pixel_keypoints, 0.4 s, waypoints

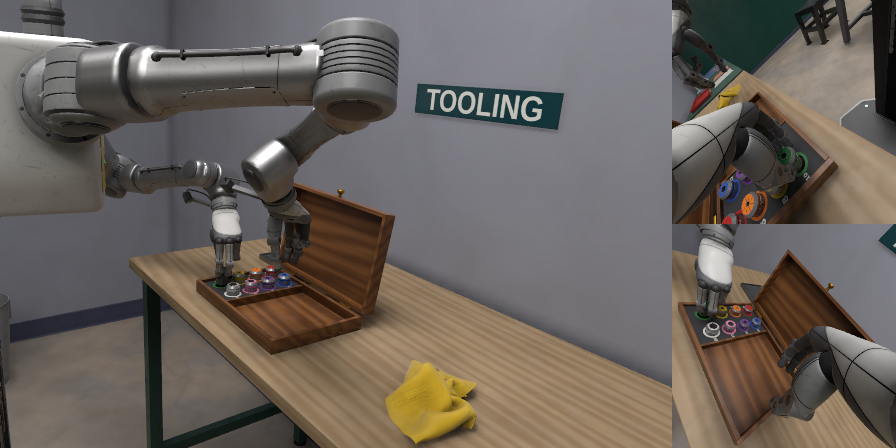R -105 73 1095, -7 96 26, 39 -21 90, 46, tips 14 20 134, 26 82 135, 7 82 135, -11 43 71. L -282 113 1326, -7 96 26, -38 -26 89, 24, tips 15 -29 134, 25 -69 135, 6 -70 135, -11 -47 60. Base. Camera 534, 7 -96 -26

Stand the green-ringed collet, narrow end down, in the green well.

R450467500441558502454547497t500500500i500500500m500500500r500500500 L386506502384572497386578508t499475492i498513496m500511496r500501500
